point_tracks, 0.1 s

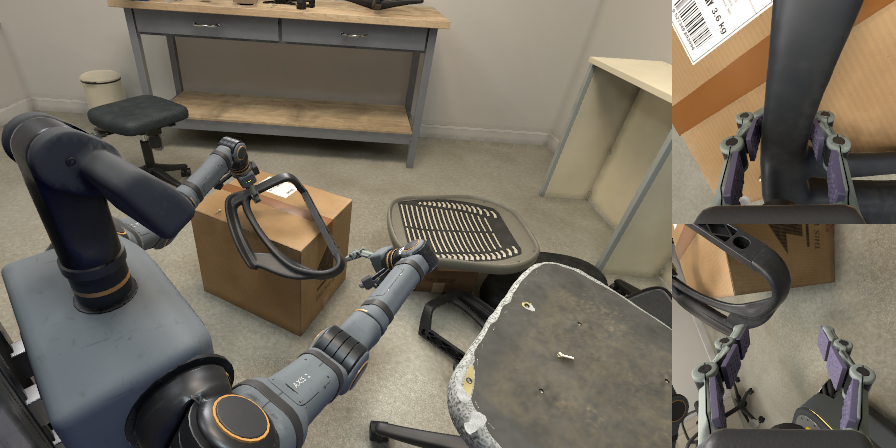R 59 126 1074, -56 22 80, 47 88 8, 70. L -276 -95 1347, 11 53 84, 52 69 -50, 32. Camera 1166, 5 -82 -57
0: (386.5, 263.4, 0.978)
1: (349.3, 255.2, 1.070)
2: (364.8, 284.2, 1.077)
10: (242.4, 172.5, 1.246)
11: (256.6, 200.1, 1.334)
12: (250.1, 190.0, 1.360)

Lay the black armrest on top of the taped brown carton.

0: (386.6, 263.4, 0.978)
1: (349.3, 255.2, 1.070)
2: (364.8, 284.2, 1.078)
10: (244.6, 172.6, 1.251)
11: (257.5, 198.4, 1.344)
12: (251.9, 189.6, 1.364)
